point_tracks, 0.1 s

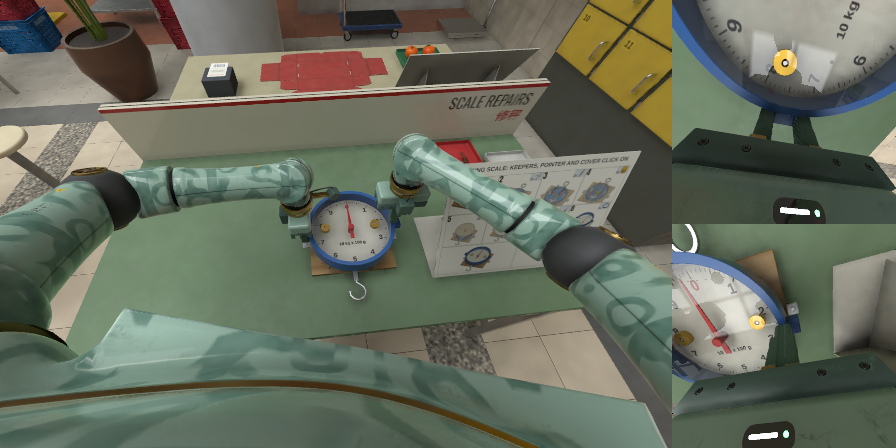R 148 -17 638, 0 52 85, 100 -8 5, 0. L -83 25 656, 2 53 85, 10 84 -53, 24. Base. Head 9 58. Camera 633, 0 -53 -85
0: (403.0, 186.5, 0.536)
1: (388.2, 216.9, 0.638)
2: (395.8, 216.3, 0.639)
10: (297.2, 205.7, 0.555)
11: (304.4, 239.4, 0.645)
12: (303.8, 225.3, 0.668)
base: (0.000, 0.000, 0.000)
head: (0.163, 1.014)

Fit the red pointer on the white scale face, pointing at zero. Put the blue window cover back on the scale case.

0: (402.2, 188.9, 0.541)
1: (387.6, 218.4, 0.644)
2: (395.2, 217.8, 0.644)
10: (297.2, 207.0, 0.558)
11: (304.4, 236.5, 0.655)
12: (304.1, 230.0, 0.665)
head: (0.164, 1.013)
